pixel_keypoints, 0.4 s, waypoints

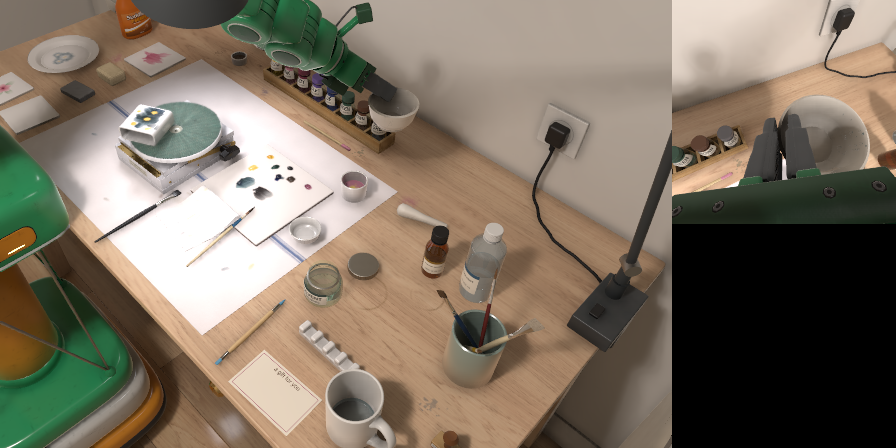R 87 -240 1080, 72 29 63, 44 52 -74, 11. Camera 1600, 2 -67 -74

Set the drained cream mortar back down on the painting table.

R571289577603318577611324587
